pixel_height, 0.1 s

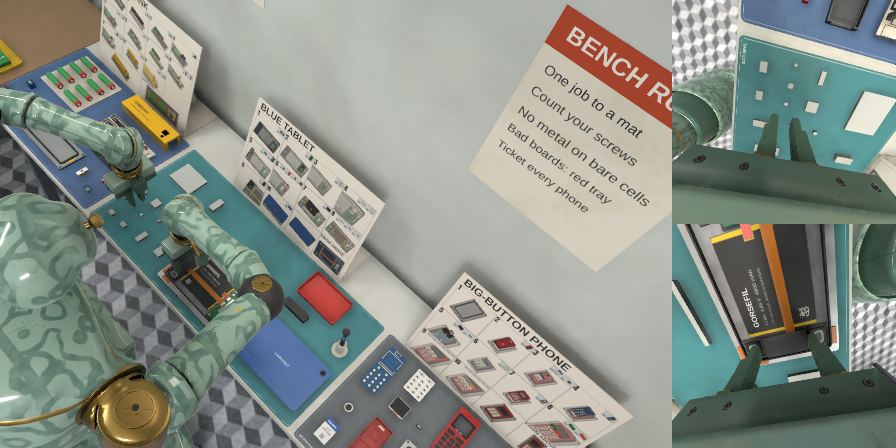R -180 1248 654, 0 100 0, -69 -1 -72, 65. L -327 1196 787, 0 100 0, 69 0 73, 17. Base. Camera 1282, 13 84 53, 99 -15 0

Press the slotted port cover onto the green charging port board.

R194254036 L135198086 B500500500
